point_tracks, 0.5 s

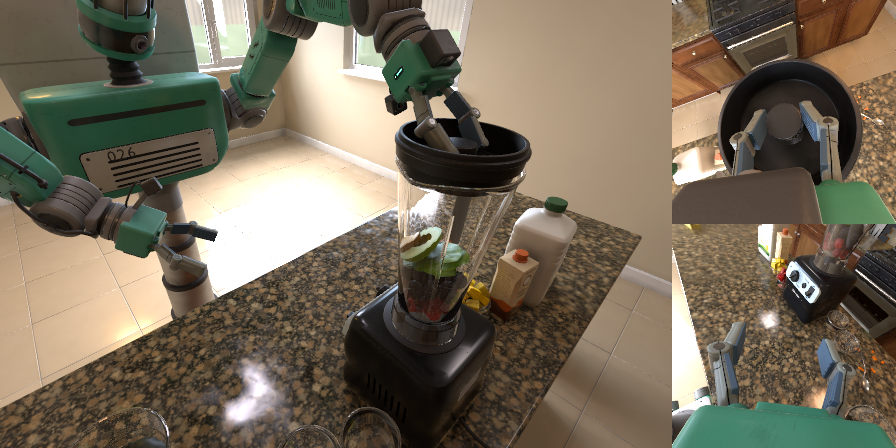R -231 49 601, 88 35 33, 10 54 -83, 85. L 148 -91 397, 40 90 -16, -84 29 -46, 40. Base. Camera 1537, 1 -84 -54
0: (133.8, 226.8, 0.561)
1: (211.9, 233.4, 0.645)
2: (198.7, 269.5, 0.558)
10: (415.8, 62.1, 0.416)
11: (442.5, 150.9, 0.384)
12: (476.6, 141.4, 0.411)
base: (0.000, 0.000, 0.000)

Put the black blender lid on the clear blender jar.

0: (133.9, 226.8, 0.561)
1: (211.9, 233.5, 0.645)
2: (198.9, 269.3, 0.558)
10: (414.6, 68.3, 0.420)
11: (443.6, 156.2, 0.389)
12: (472.3, 147.9, 0.413)
